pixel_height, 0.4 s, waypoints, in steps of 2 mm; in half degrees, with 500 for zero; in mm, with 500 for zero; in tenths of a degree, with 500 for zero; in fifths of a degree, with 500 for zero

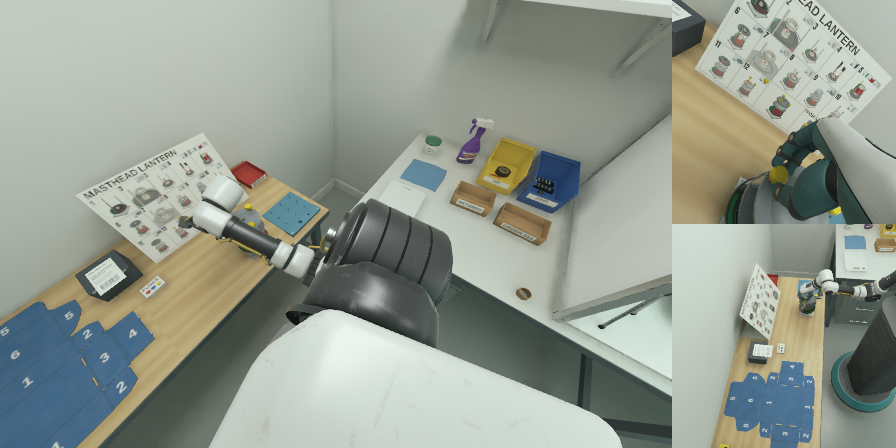R -354 582 423, 0 100 0, -76 0 65, 12, tips 12 34 123, 24 61 125, 6 59 124, -10 41 57, -21 41 52. Base. Head -69 54. Camera 1553, 0 81 59, 100 0 0

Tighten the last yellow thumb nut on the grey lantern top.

R224223486500597500488t507509498i498492498m500497499r499501499l500500499 B500500500 E500500
